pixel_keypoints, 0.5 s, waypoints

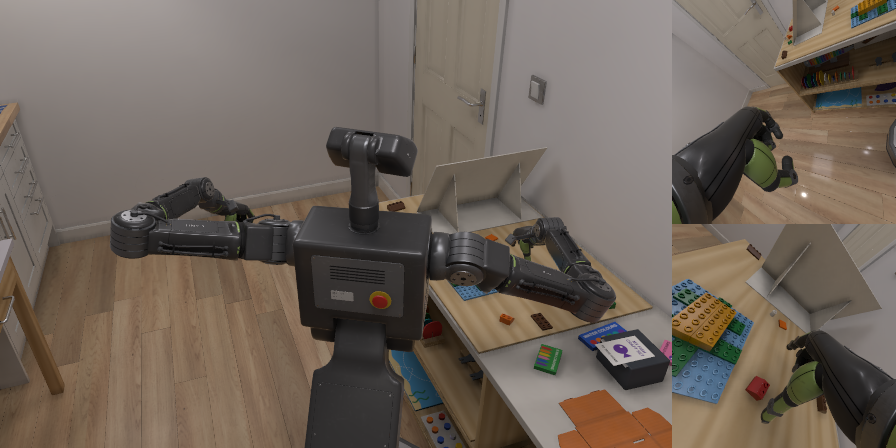R 573 99 1758, 11 75 65, -18 -63 76, 72, tips 15 -12 123, 15 105 124, 6 43 74, -10 40 66, -22 39 60. L -279 33 1664, 4 85 53, -59 45 -67, 18, tips 17 -24 106, 17 -70 108, 7 -44 74, -10 -40 66, -21 -39 59. Base. Camera 1118, -5 -85 -52

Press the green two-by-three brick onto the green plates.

R744538451756599438742566449t500500500m500500500r500500500l500500499 L399463499399521498410510501t500500501i500500500m500500500r500500500l500500500 B500500500
